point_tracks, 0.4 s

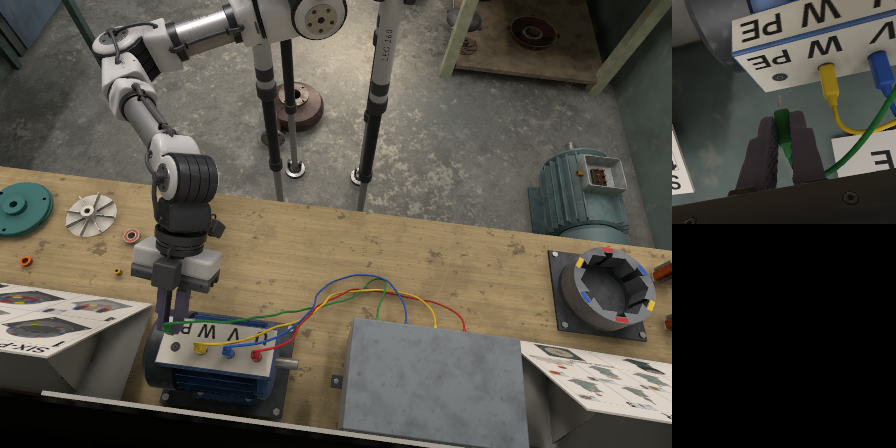R -247 147 618, -22 93 28, 97 23 -1, 12. Camera 854, 4 -46 -89
0: (178.7, 247.9, 0.584)
1: (159.3, 319.0, 0.618)
2: (180.0, 324.0, 0.617)

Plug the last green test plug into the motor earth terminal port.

0: (173.4, 259.4, 0.584)
1: (160.7, 331.5, 0.618)
2: (173.3, 334.6, 0.617)
